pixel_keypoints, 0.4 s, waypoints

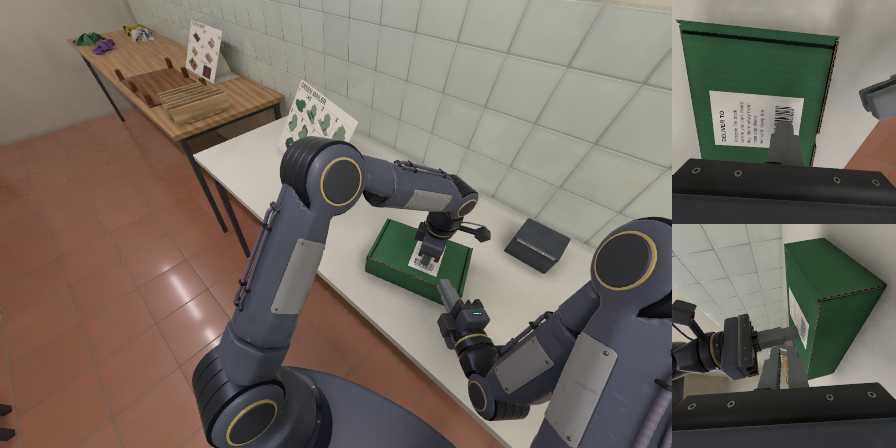R 251 145 620, -8 -63 77, -8 78 62, 8. L 236 94 704, 0 67 74, -46 66 -59, 0. Base. Camera 684, 0 -67 -74

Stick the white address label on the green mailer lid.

R632666501610585497605599504 L599513515585563509588552516 B500500500
